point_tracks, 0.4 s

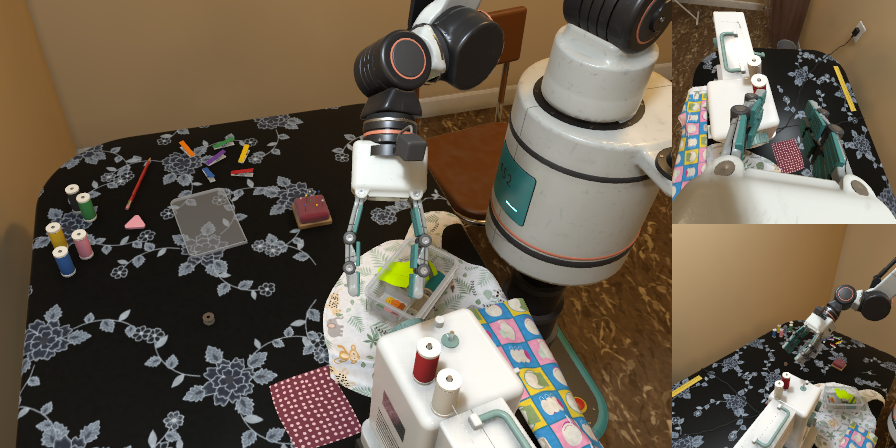R 57 65 747, -4 100 -7, -100 -4 2, 58. Camera 942, 1 -71 -70
0: (387.4, 176.3, 0.756)
1: (417.9, 280.3, 0.746)
2: (350.4, 277.7, 0.748)

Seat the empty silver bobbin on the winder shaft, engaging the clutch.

0: (338.6, 169.9, 0.824)
1: (365.8, 266.9, 0.814)
2: (294.5, 260.3, 0.821)
